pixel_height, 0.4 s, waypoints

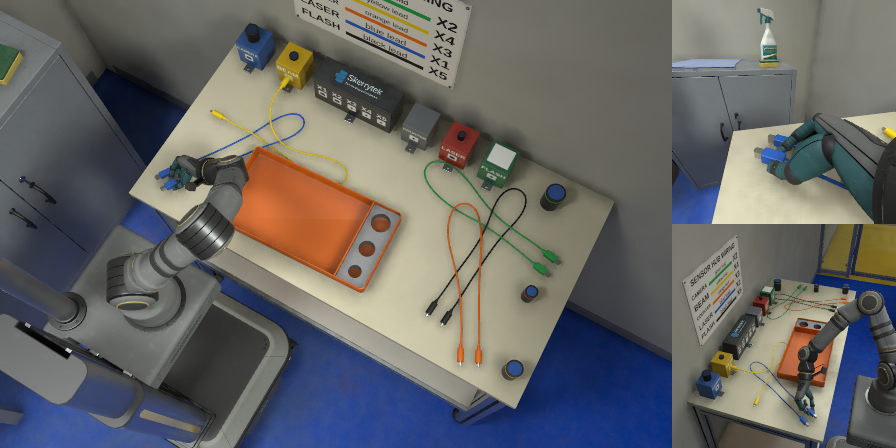R -453 1596 689, -61 73 -31, -45 0 89, 4, tips 13 27 104, 13 49 105, 5 37 58. Base. Camera 1619, -3 94 34, 100 3 0

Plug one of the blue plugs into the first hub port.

R169177050500500500496t501512496i501488496m500500496 B500500500
